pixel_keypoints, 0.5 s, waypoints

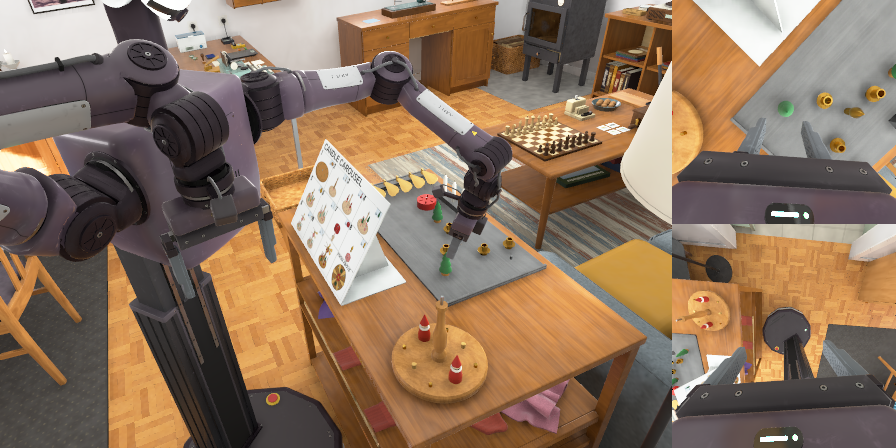R -145 62 650, 9 82 57, -85 36 -39, 110. L 303 59 1206, -14 74 66, 47 -54 70, 50. Base. Camera 1651, -9 -82 -57

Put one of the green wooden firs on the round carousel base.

R373455500 L621517551611552547603577549 B500500500
